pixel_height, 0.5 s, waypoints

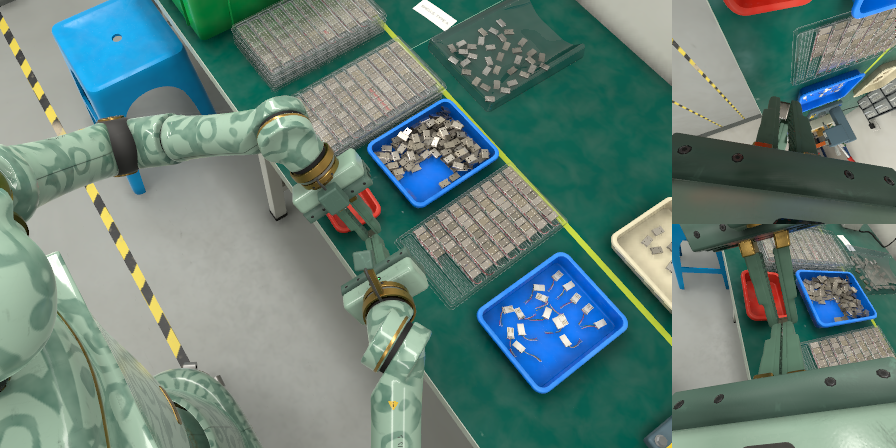R 68 801 333, -6 51 86, 79 -50 35, 0. L 58 806 363, 59 71 -38, 81 -48 34, 11. Camera 915, 1 91 42, 100 -1 0

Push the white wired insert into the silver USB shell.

R374244114500500500499 L369229107500500500499
